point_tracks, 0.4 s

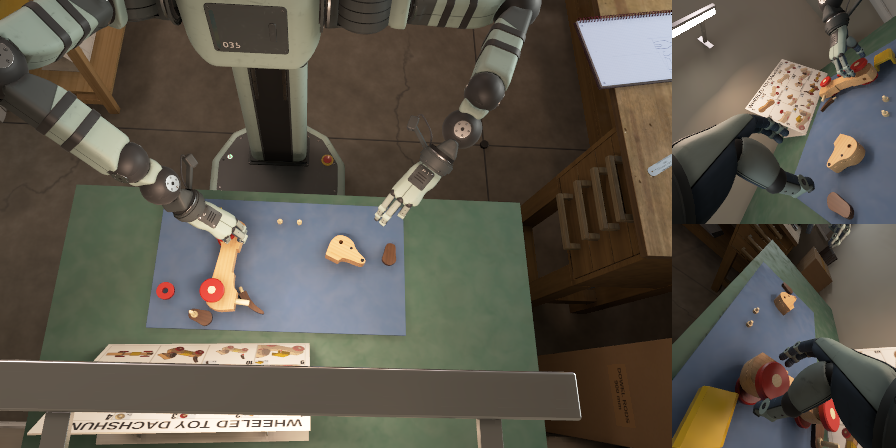R -236 12 1024, -9 30 95, 92 40 -4, 62, tips 13 2 105, 20 77 106, 6 76 105, -8 34 55. L 110 -30 947, -29 54 79, 58 -56 59, 62, tips 13 -2 105, 20 -76 105, 5 -76 105, -8 -34 55. Base. Camera 1065, 6 -32 -95
0: (216.2, 210.0, 0.910)
1: (207.1, 220.7, 1.026)
2: (242.0, 236.1, 1.023)
3: (0.013, 0.002, 0.105)
4: (0.020, 0.077, 0.106)
5: (0.006, 0.076, 0.105)
6: (-0.008, 0.034, 0.055)
10: (416.2, 169.6, 0.852)
11: (400.9, 196.8, 0.971)
12: (379.6, 219.1, 0.922)
13: (0.013, -0.002, 0.105)
14: (0.020, -0.076, 0.105)
15: (0.005, -0.076, 0.105)
16: (-0.008, -0.034, 0.055)
base: (0.000, 0.000, 0.000)

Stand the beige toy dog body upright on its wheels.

0: (214.2, 207.6, 0.895)
1: (205.1, 218.8, 1.011)
2: (240.5, 234.4, 1.007)
10: (416.2, 169.6, 0.852)
11: (400.9, 196.8, 0.971)
12: (379.5, 219.1, 0.922)
14: (0.020, -0.077, 0.105)
